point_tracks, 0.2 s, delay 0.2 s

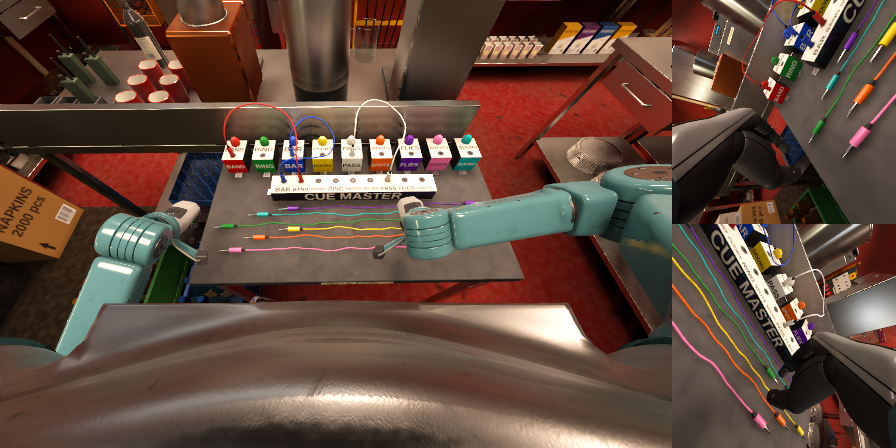R 189 8 565, 34 43 84, -4 -88 47, 13, tips 15 27 124, 15 67 126, 6 43 74. L -357 19 560, -34 43 83, -2 88 -47, 13, tips 15 -27 124, 15 -67 125, 7 -43 74. Base. Head 0 62. Camera 611, 0 -47 -88
0: (406.6, 202.2, 0.464)
1: (411.2, 232.3, 0.557)
2: (408.7, 220.6, 0.573)
3: (0.015, 0.027, 0.124)
4: (0.015, 0.067, 0.126)
5: (0.006, 0.043, 0.074)
10: (180.8, 206.9, 0.460)
11: (189.9, 236.6, 0.552)
12: (194.1, 224.8, 0.568)
13: (0.015, -0.027, 0.124)
14: (0.015, -0.067, 0.125)
15: (0.007, -0.043, 0.074)
base: (0.000, 0.000, 0.000)
head: (-0.001, 1.084)

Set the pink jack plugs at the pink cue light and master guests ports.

0: (406.6, 202.1, 0.465)
1: (411.4, 232.2, 0.557)
2: (408.8, 220.3, 0.573)
5: (0.006, 0.044, 0.074)
10: (180.9, 206.8, 0.460)
11: (190.0, 236.6, 0.552)
12: (194.1, 224.7, 0.568)
15: (0.006, -0.043, 0.073)
base: (0.013, -0.046, 0.000)
head: (-0.001, 1.081)
